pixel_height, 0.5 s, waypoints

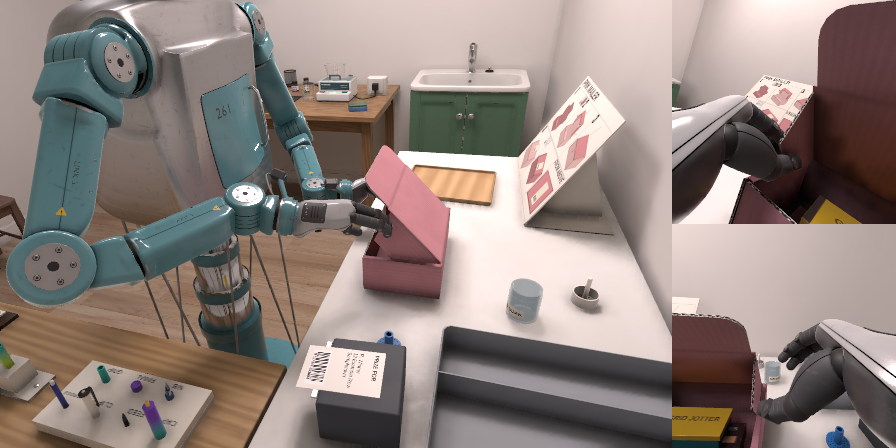R 38 395 652, 69 63 37, 70 -43 -56, 55, tips 15 12 124, 21 82 125, 4 82 125. L 143 458 882, 79 29 -54, -62 38 -69, 0, tips 17 -37 125, 21 -54 126, 5 -48 124. Base. Camera 553, -3 50 86, 100 6 0

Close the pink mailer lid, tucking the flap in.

R369211193484467516499t500500500i500500500m500500500 L408201087502501502500t495490497i499511496m499501499 B500500500
